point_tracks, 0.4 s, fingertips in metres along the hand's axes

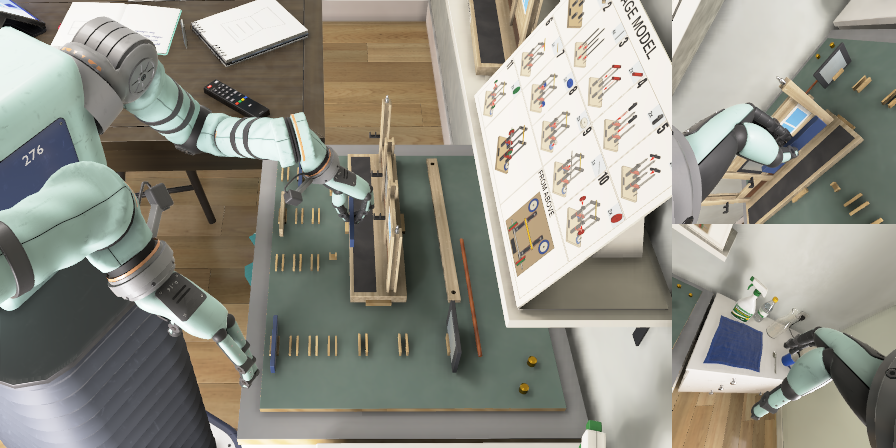R -131 133 748, 0 65 76, 85 40 -34, 81, tips 13 -10 103, 18 89 104, 3 90 105. L 28 -13 1250, 0 62 78, -100 0 0, 3, tips 13 -31 104, 17 -46 106, 4 -47 105. Base. Camera 1106, 0 -65 -76
0: (193.2, 281.7, 0.657)
1: (173.6, 327.8, 0.765)
2: (249.3, 371.8, 0.731)
3 thumb: (0.013, -0.010, 0.103)
4 index: (0.018, 0.089, 0.104)
5 middle: (0.003, 0.090, 0.105)
10: (352.6, 169.0, 1.157)
11: (344.7, 215.8, 1.250)
12: (357.7, 215.8, 1.250)
13 thumb: (0.013, -0.031, 0.104)
14 index: (0.017, -0.046, 0.106)
15 middle: (0.004, -0.047, 0.105)
base: (0.000, 0.000, 0.000)

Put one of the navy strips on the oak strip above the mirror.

0: (193.4, 281.4, 0.657)
1: (173.6, 327.5, 0.765)
2: (249.3, 371.5, 0.731)
10: (379.3, 119.4, 1.166)
11: (370.4, 168.1, 1.261)
12: (381.7, 168.1, 1.261)
13 thumb: (0.014, -0.044, 0.099)
14 index: (0.017, -0.036, 0.102)
15 middle: (0.004, -0.043, 0.104)
